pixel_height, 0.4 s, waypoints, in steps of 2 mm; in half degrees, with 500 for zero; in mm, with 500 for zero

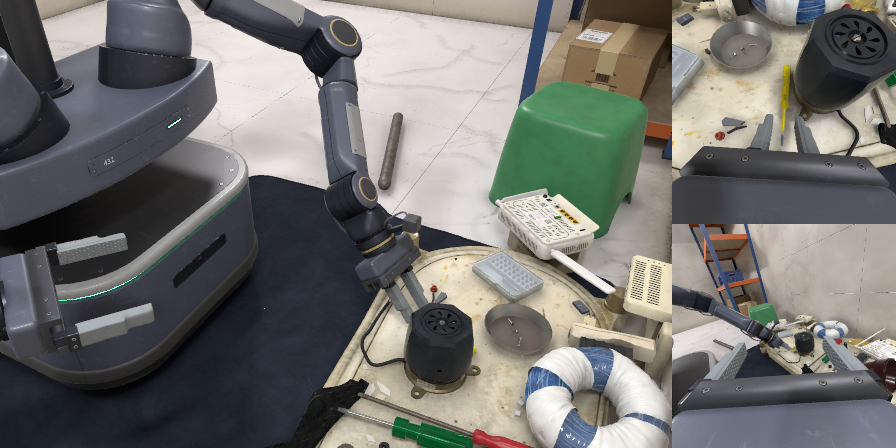R -232 421 490, 88 7 48, 47 12 -88, 110. L 136 696 725, 50 77 -41, -63 0 -78, 30. Camera 790, 0 58 81, 100 0 0

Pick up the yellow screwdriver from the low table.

R127276184500500500500 L420321036500499500500
